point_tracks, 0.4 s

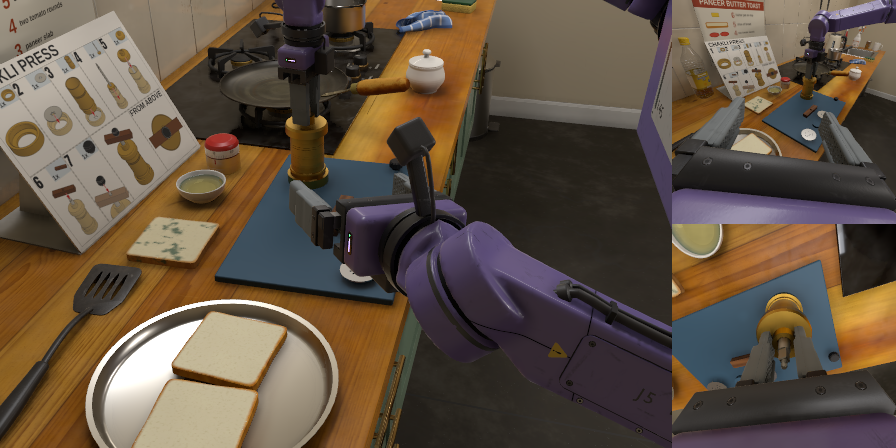R -50 -185 1160, 0 84 55, 39 -50 77, 27. L 15 -27 644, -37 -35 86, 93 -9 37, 94. Base. Camera 616, -1 -84 -55
0: (302.8, 42.0, 1.095)
1: (298.8, 117.8, 1.142)
2: (310.9, 107.0, 1.179)
10: (411.8, 241.9, 0.541)
11: (405.7, 189.2, 0.665)
12: (293.0, 198.5, 0.623)
base: (0.000, 0.000, 0.000)

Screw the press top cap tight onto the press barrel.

0: (303.3, 49.0, 1.102)
1: (299.7, 119.1, 1.166)
2: (311.7, 118.3, 1.168)
10: (411.2, 241.8, 0.542)
11: (405.2, 189.2, 0.665)
12: (292.5, 198.4, 0.624)
